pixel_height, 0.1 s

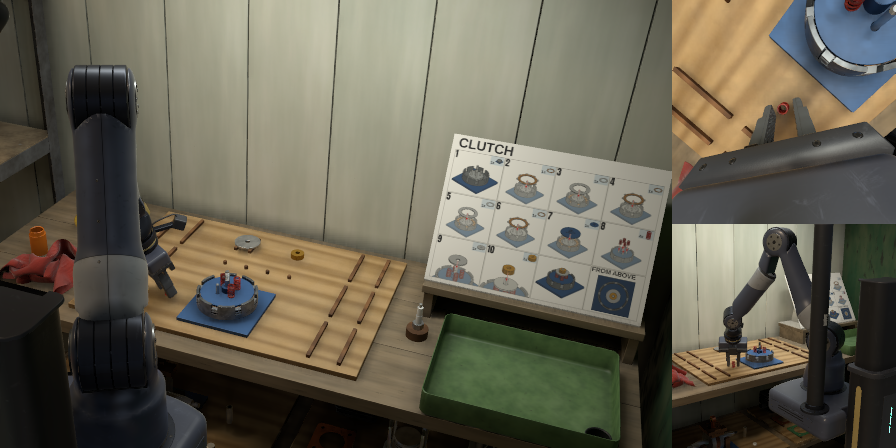R -288 905 1316, 28 93 24, 64 1 -77, 28. Base. Camera 938, 3 49 87, 100 -6 0

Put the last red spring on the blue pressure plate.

R165285033500499500483 B500500500
